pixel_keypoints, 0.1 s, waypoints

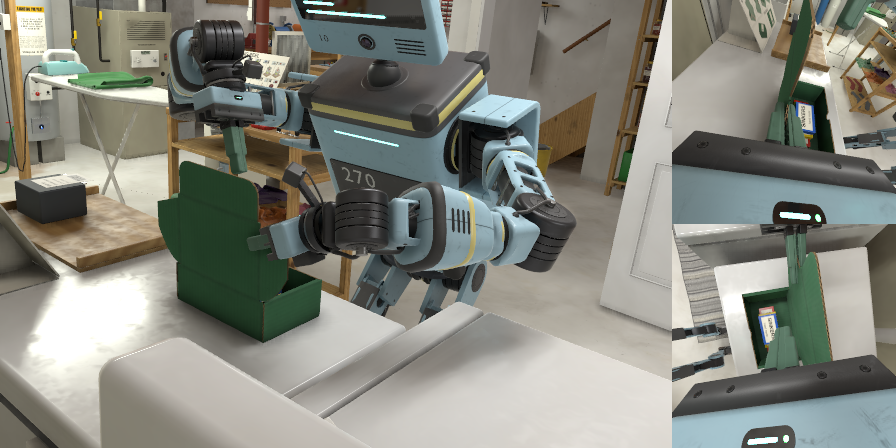R -158 -94 1038, 17 98 -6, -60 5 -80, 0. L -117 27 965, -72 15 67, 63 -24 74, 2. Base. Camera 517, 7 -94 -33

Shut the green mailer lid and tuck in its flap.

R351286456372393443360391438 L477508499426522498418527501 B500500500
